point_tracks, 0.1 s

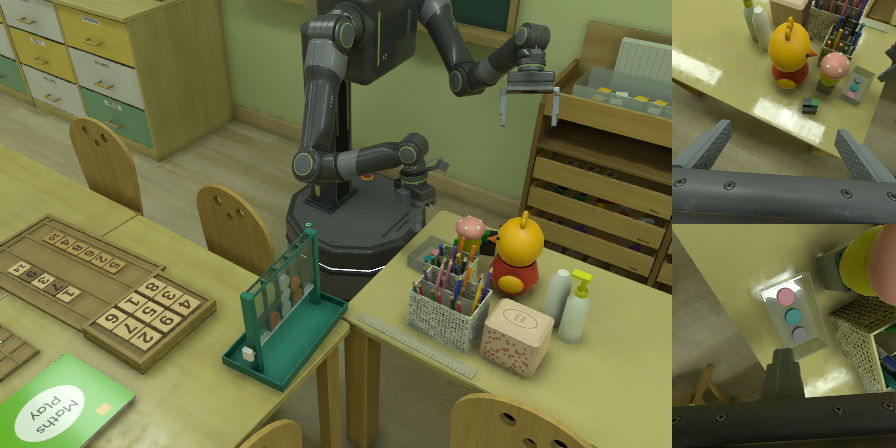R 206 6 1570, 11 88 45, 53 33 -78, 0. L 480 -256 1540, -5 100 2, -96 -5 27, 110. Camera 1580, -2 -80 -60
0: (413.1, 182.2, 1.516)
1: (413.2, 223.9, 1.578)
2: (418.2, 226.6, 1.563)
10: (529.9, 72.3, 1.537)
11: (500.4, 120.4, 1.557)
12: (554.9, 120.7, 1.522)

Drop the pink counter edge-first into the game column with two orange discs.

0: (420.0, 189.4, 1.512)
1: (417.2, 229.0, 1.582)
2: (423.1, 232.0, 1.568)
10: (530.0, 72.4, 1.537)
11: (500.5, 120.4, 1.557)
12: (554.9, 120.8, 1.522)
